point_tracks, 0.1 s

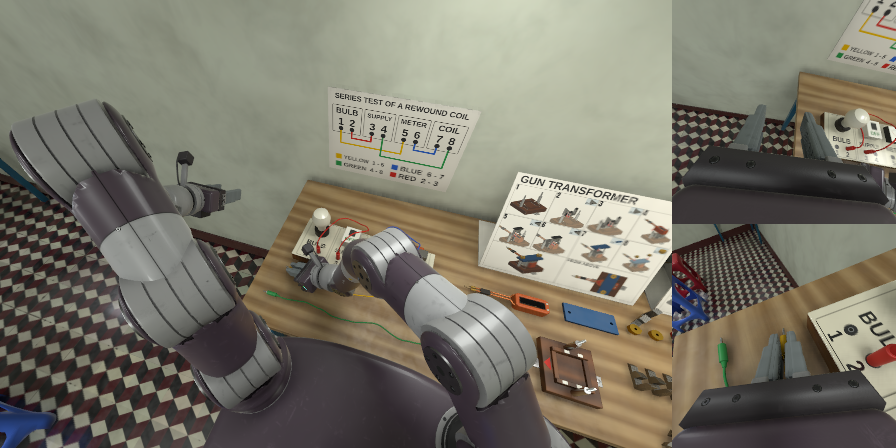R -129 138 858, -68 0 73, 54 -67 50, 11. L -288 -84 745, 25 -22 94, 95 24 -20, 50. Base. Camera 785, 0 -60 -80
0: (317.5, 273.8, 0.770)
1: (289.3, 272.2, 0.850)
2: (295.5, 264.6, 0.865)
10: (192.8, 197.3, 0.632)
11: (237.5, 194.1, 0.738)
12: (214.4, 188.4, 0.752)
base: (0.000, 0.000, 0.000)

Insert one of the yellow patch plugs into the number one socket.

0: (317.6, 273.7, 0.769)
1: (290.4, 270.7, 0.852)
2: (294.5, 265.7, 0.862)
